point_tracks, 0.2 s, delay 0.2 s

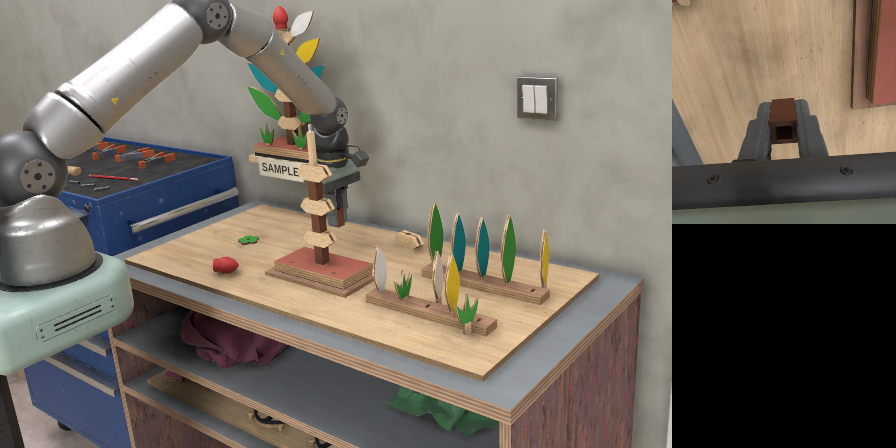R 4 -12 1584, 8 94 34, -69 30 -66, 19. Base. Camera 593, -8 -94 -33
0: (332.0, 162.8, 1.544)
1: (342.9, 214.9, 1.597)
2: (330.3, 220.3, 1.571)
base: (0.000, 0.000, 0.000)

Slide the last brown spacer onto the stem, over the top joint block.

0: (326.2, 128.8, 1.493)
1: (335.1, 185.3, 1.538)
2: (326.4, 187.4, 1.528)
